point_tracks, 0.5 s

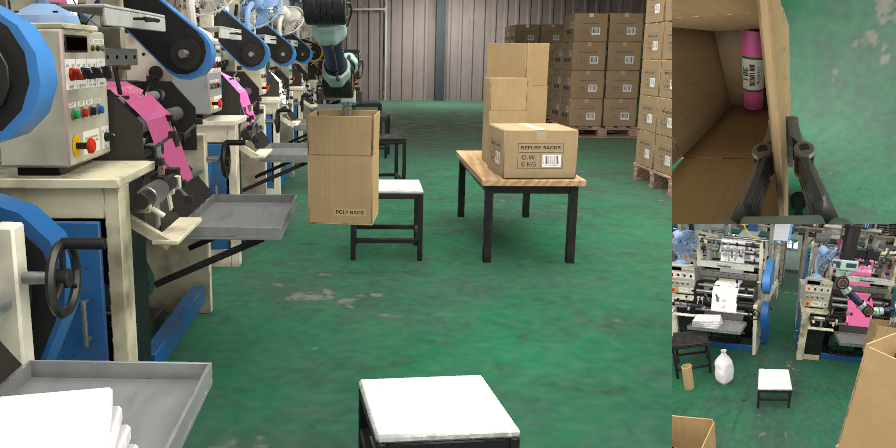R 45 -333 2839, 0 98 18, 15 -17 97, 4. Base. Camera 1017, 0 -98 -20
0: (348.2, 92.1, 2.818)
1: (347.5, 127.3, 2.828)
2: (348.4, 126.9, 2.851)
base: (0.000, 0.000, 0.000)

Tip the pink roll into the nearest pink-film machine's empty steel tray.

0: (348.0, 88.3, 2.810)
1: (347.4, 123.6, 2.826)
2: (348.2, 123.0, 2.845)
